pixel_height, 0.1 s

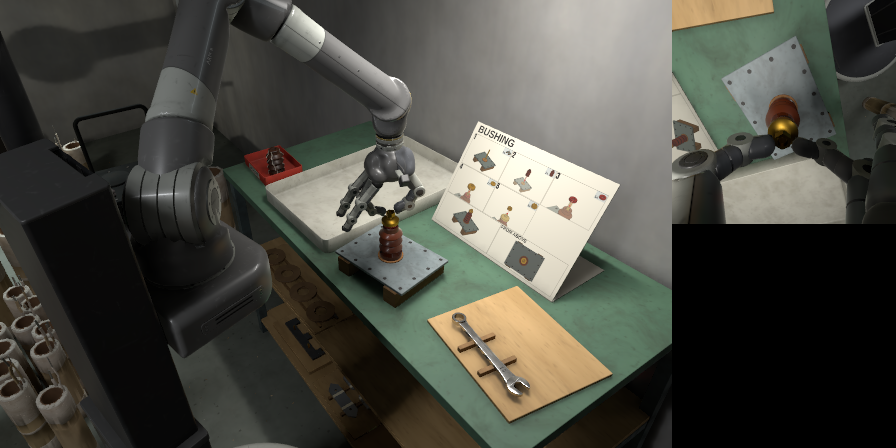R 84 701 1029, 0 100 0, -98 0 -20, 18, tips 0 -22 158, 30 110 168, 0 19 160, -30 111 167. Base. Camera 885, -4 58 82, 100 6 0

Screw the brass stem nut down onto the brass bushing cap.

R389211184500465500499t500500500i500513490m500501500r500512491 B500500500
